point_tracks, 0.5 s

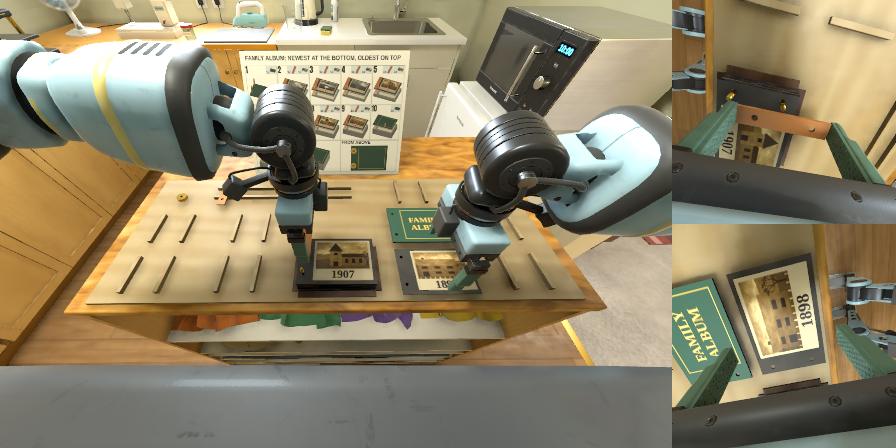R 197 55 405, 2 62 78, 1 78 -62, 106. L -58 15 423, 0 60 80, 0 -80 60, 95. Base. Head 0 52. Camera 436, 0 -62 -79
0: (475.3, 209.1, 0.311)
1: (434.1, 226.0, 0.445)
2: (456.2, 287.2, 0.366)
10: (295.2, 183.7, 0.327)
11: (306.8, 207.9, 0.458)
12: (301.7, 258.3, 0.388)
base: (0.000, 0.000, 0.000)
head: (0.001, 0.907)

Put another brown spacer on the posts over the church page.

0: (475.3, 209.0, 0.311)
1: (434.1, 225.9, 0.445)
2: (456.2, 287.2, 0.366)
10: (287.5, 199.7, 0.308)
11: (301.6, 221.9, 0.437)
12: (295.7, 274.2, 0.370)
head: (-0.001, 0.905)
